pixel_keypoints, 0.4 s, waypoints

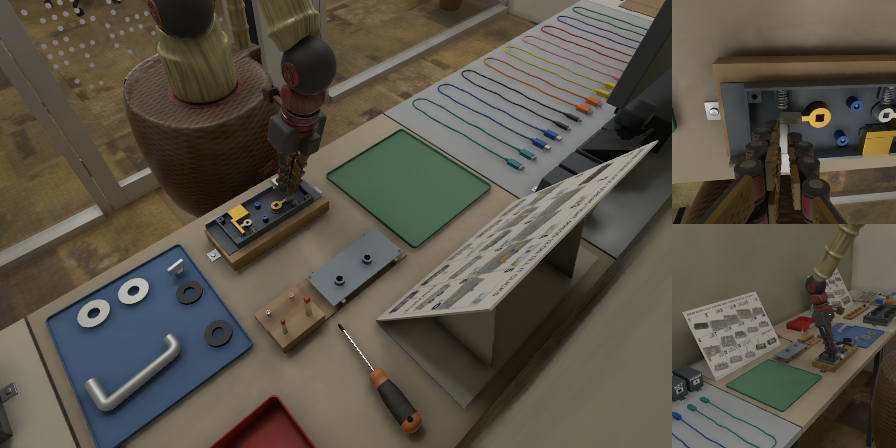R -101 -85 824, -22 54 81, -72 48 -51, 6. Base. Camera 1479, -1 -63 -77

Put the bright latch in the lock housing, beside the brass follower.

R451382495452436499444443505 B500500500
